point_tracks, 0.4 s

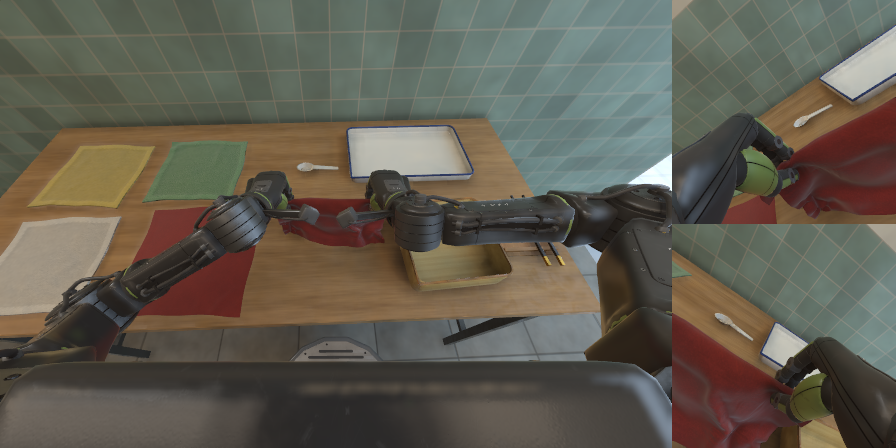R 83 -53 571, -9 24 97, -3 -97 24, 2, tips 15 35 125, 23 51 126, 4 52 125, -10 43 56, -22 42 51. L -115 -51 571, 8 25 96, 3 97 -25, 0, tips 16 -34 126, 26 -50 126, 5 -47 124, -10 -43 56, -22 -42 51. Base. Head 0 57. Camera 576, 0 -54 -84
0: (386.1, 178.6, 0.455)
1: (371.3, 204.5, 0.568)
2: (370.6, 195.5, 0.573)
3: (0.015, 0.035, 0.125)
4: (0.023, 0.051, 0.126)
5: (0.004, 0.052, 0.125)
6: (-0.010, 0.043, 0.056)
7: (-0.022, 0.042, 0.051)
10: (267.4, 179.1, 0.456)
11: (285.3, 205.0, 0.569)
12: (285.5, 196.9, 0.574)
13: (0.016, -0.034, 0.126)
14: (0.026, -0.050, 0.126)
15: (0.005, -0.047, 0.124)
16: (-0.010, -0.043, 0.056)
17: (-0.022, -0.042, 0.051)
base: (0.000, 0.000, 0.000)
head: (-0.002, 0.999)

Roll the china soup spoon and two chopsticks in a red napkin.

0: (385.8, 170.1, 0.458)
1: (370.8, 195.3, 0.573)
2: (370.3, 187.1, 0.577)
3: (0.018, 0.060, 0.114)
4: (0.021, 0.040, 0.121)
5: (0.005, 0.041, 0.119)
6: (-0.011, 0.042, 0.056)
7: (-0.021, 0.042, 0.051)
10: (267.5, 170.9, 0.458)
11: (285.4, 196.7, 0.573)
12: (285.5, 188.6, 0.577)
13: (0.018, -0.062, 0.115)
14: (0.020, -0.037, 0.120)
15: (0.005, -0.039, 0.119)
16: (-0.010, -0.042, 0.056)
17: (-0.021, -0.042, 0.051)
